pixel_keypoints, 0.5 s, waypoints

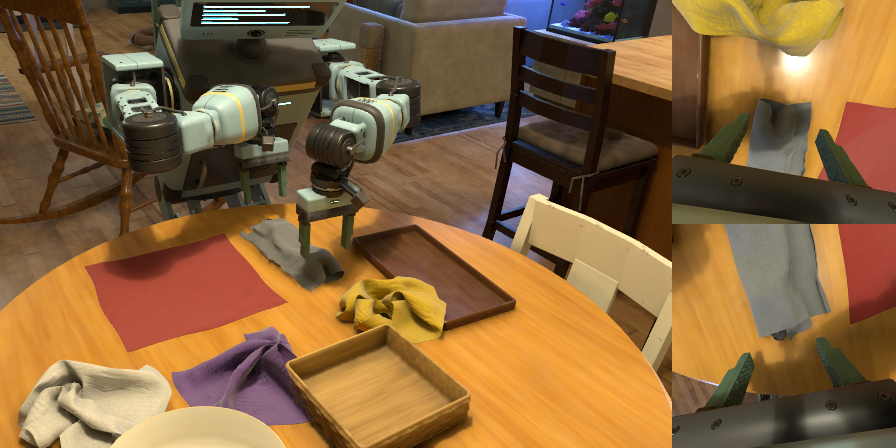R -159 -66 1491, 5 95 32, -86 20 -46, 75. L -20 43 1281, -5 89 46, -86 19 -47, 79. Base. Camera 717, 5 -88 -47

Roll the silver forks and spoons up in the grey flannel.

R427396516435469508426472531 L473457508459544517482536498 B500500500
